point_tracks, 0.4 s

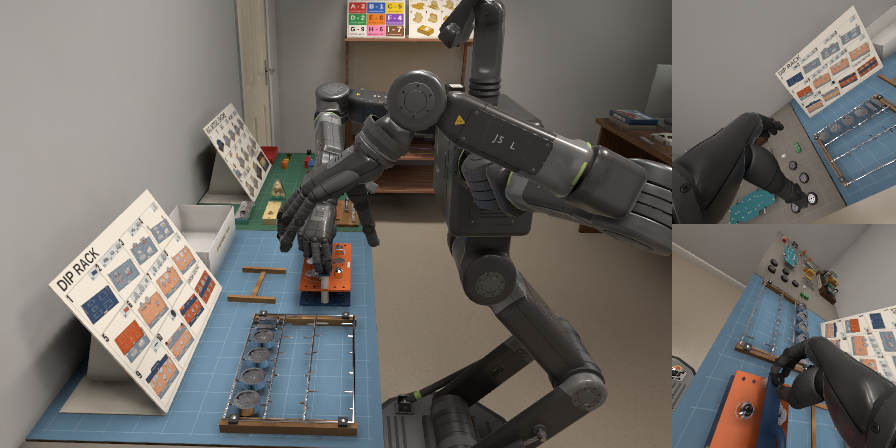R -28 93 1191, 0 91 42, -28 40 -87, 10, tips 9 34 124, 31 56 125, 10 62 125, -10 42 62, -21 41 56. L -7 19 721, -1 91 42, 100 2 -3, 96, tips 15 12 123, 21 -106 124, 4 -106 125, -13 -107 122, -28 -104 102. Base. Camera 687, 0 -91 -42
0: (322.6, 215.8, 1.141)
1: (324.8, 260.6, 1.204)
2: (320.9, 266.7, 1.178)
3: (0.009, 0.034, 0.124)
4: (0.031, 0.056, 0.125)
5: (0.010, 0.062, 0.125)
6: (-0.010, 0.042, 0.062)
7: (-0.021, 0.041, 0.056)
10: (329.9, 153.4, 0.671)
11: (371.6, 237.6, 0.719)
12: (288.1, 235.9, 0.723)
13: (0.015, 0.012, 0.123)
14: (0.021, -0.106, 0.124)
15: (0.004, -0.106, 0.125)
16: (-0.013, -0.107, 0.122)
17: (-0.028, -0.104, 0.102)
base: (0.000, 0.000, 0.000)

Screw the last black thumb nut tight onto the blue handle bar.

0: (322.5, 215.8, 1.141)
1: (324.0, 261.6, 1.200)
2: (321.4, 265.7, 1.182)
3: (0.017, 0.043, 0.122)
4: (0.026, 0.052, 0.123)
5: (0.009, 0.054, 0.123)
7: (-0.021, 0.041, 0.055)
10: (329.9, 153.4, 0.671)
11: (371.6, 237.6, 0.719)
12: (288.2, 235.9, 0.723)
